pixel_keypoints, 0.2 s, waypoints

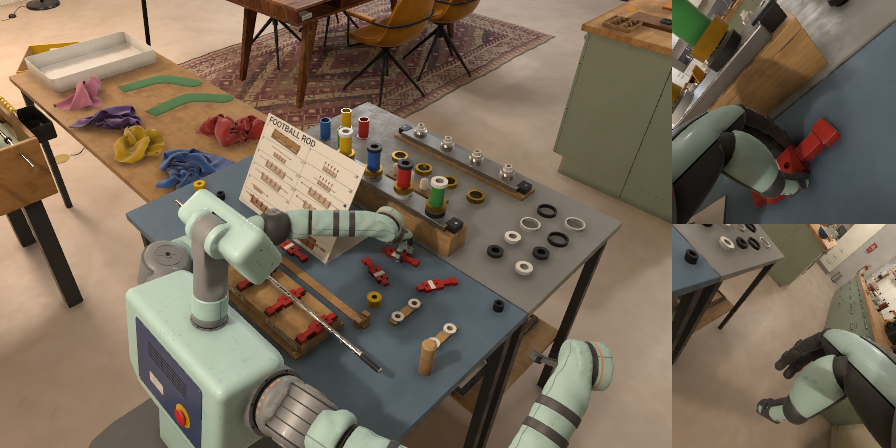R 463 315 1067, 0 77 64, 73 -43 53, 36, tips 13 15 104, 18 64 106, 4 63 105. L 191 90 1596, -1 77 64, -55 53 -64, 29, tips 13 -17 105, 18 -59 106, 3 -59 106. Base. Camera 1089, 0 -77 -64

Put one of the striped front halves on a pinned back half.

R757684500t500500500i500499500m501501500 L569497500562550503568540497t500496499i500502499m500501499 B500500500
